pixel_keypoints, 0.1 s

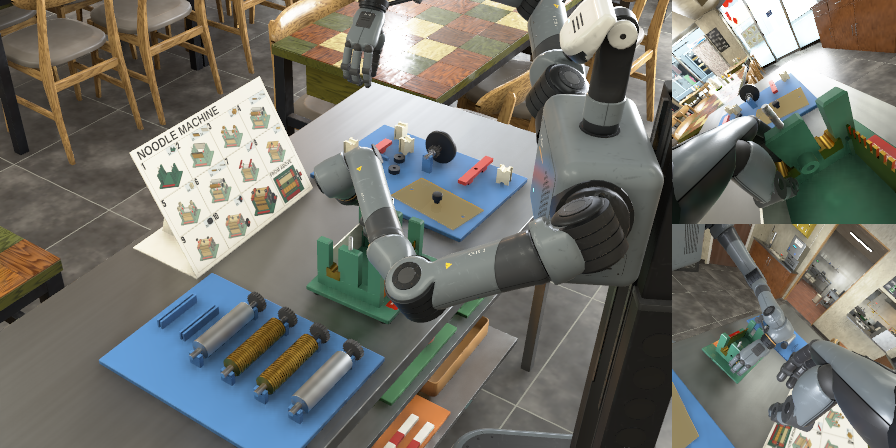R 70 -321 1847, 1 81 59, -42 54 -73, 32, tips 16 23 124, 26 71 125, 6 71 125, -15 71 121. L 89 15 1859, 10 83 56, -54 51 -66, 28, tips 17 -24 123, 25 -68 124, 6 -70 124, -14 -66 121. Base. Camera 1172, 0 -81 -59

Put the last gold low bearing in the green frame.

R532199500537269501526286499t500500500i500500500m500500500r500500500 L535438500533518499546498501t500500500i500498500m500500500r500496500
